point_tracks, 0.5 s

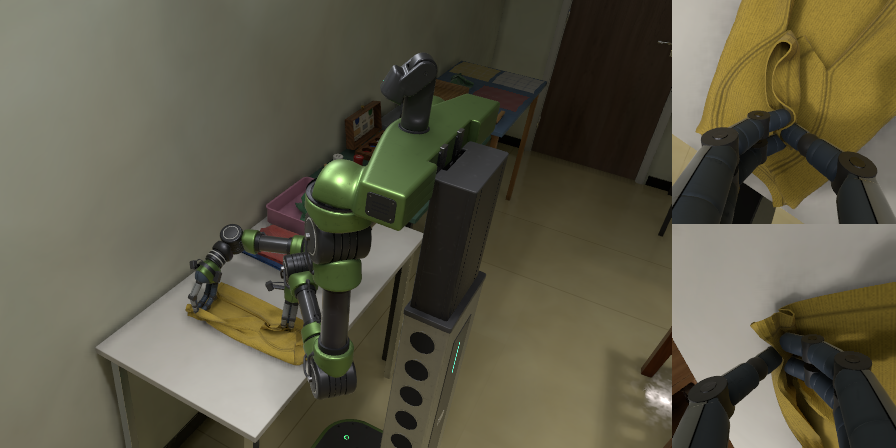R -421 257 1896, -30 94 15, 51 2 86, 0, tips 0 -9 145, 12 5 146, -12 6 146. L -143 294 1840, -19 91 36, 5 -36 93, 0, tips 0 6 145, 12 -3 147, -12 -4 147. Base. Camera 1328, 8 -83 -55
0: (208.1, 270.3, 1.879)
1: (195.4, 307.1, 1.888)
2: (200.0, 306.5, 1.905)
3: (0.000, -0.009, 0.145)
4: (0.012, 0.005, 0.146)
5: (-0.012, 0.006, 0.146)
10: (293.8, 286.6, 1.796)
11: (287.5, 320.2, 1.849)
12: (286.7, 323.7, 1.830)
13: (0.000, 0.006, 0.145)
14: (0.012, -0.003, 0.147)
15: (-0.012, -0.004, 0.147)
base: (0.000, 0.000, 0.000)

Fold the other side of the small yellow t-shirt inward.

0: (209.3, 271.2, 1.887)
1: (195.7, 307.9, 1.891)
2: (200.1, 307.5, 1.909)
3: (0.000, 0.014, 0.133)
4: (0.012, -0.012, 0.138)
5: (-0.012, -0.011, 0.138)
10: (295.1, 291.3, 1.814)
11: (288.3, 324.8, 1.865)
12: (287.6, 328.1, 1.846)
13: (0.000, -0.016, 0.132)
14: (0.012, 0.016, 0.137)
15: (-0.012, 0.015, 0.137)
